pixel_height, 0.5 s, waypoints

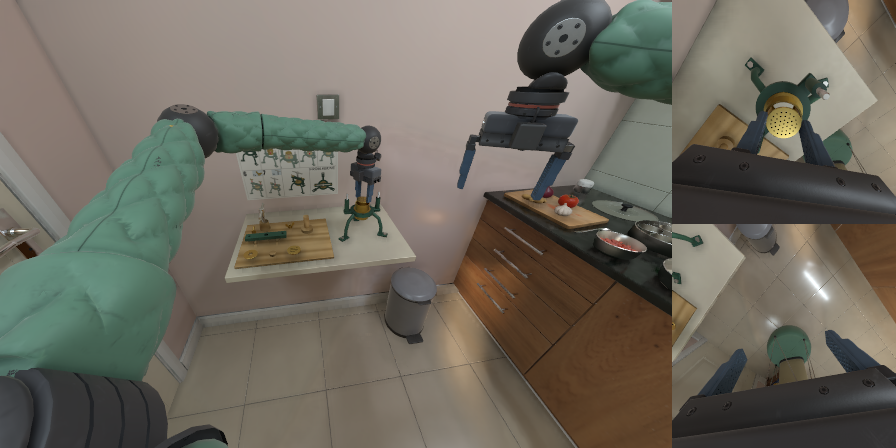R 298 171 383, 0 100 0, 91 0 -41, 110. L 103 385 772, 0 100 0, 64 1 -77, 46. Camera 534, 0 55 83, 100 0 0

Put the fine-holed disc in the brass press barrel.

R497186362500500500500 L362199136500500500490
